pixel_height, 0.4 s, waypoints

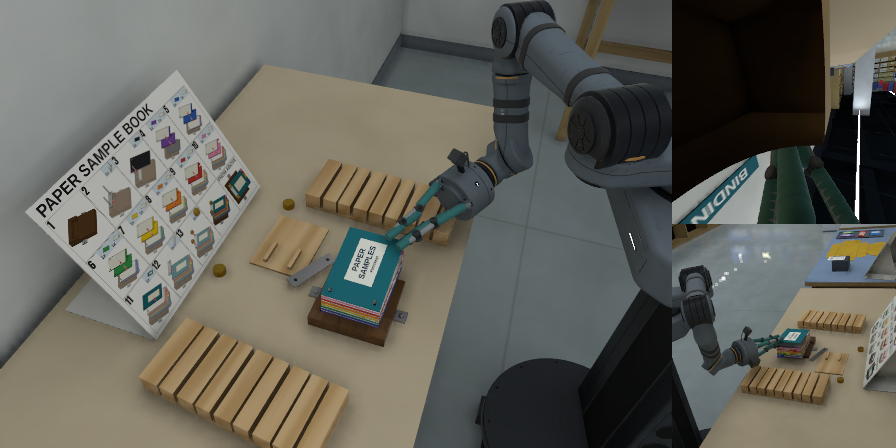R 106 734 673, -77 16 -61, 58 57 -58, 16. Base. Camera 832, 0 72 70, 100 0 0

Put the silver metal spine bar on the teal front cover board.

R411227105501500500532 B500500500
